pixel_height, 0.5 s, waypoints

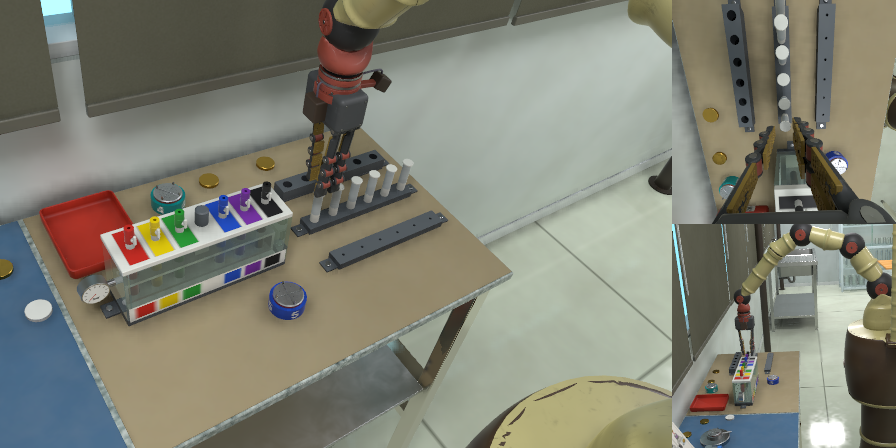R 86 667 800, 0 100 -1, 58 -1 -82, 28. Camera 782, 11 69 71, 99 -16 0

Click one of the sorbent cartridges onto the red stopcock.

R318191080501500500500
